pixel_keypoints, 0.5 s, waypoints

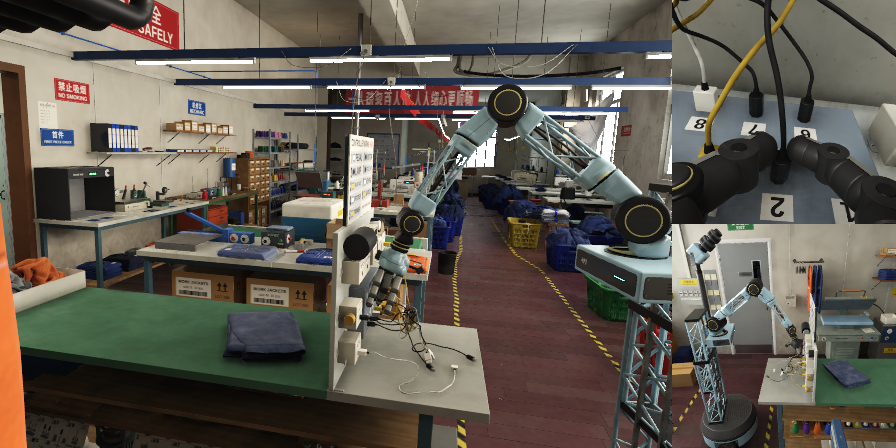R 148 248 1615, -34 92 18, -15 14 -98, 6, tips 0 -17 175, 30 114 166, 0 12 177, -30 115 165. Base. Camera 702, 3 -99 -15

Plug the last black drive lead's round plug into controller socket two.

R554560500542605503542610497t500497501i500510491m500506501r500510491 B500500500
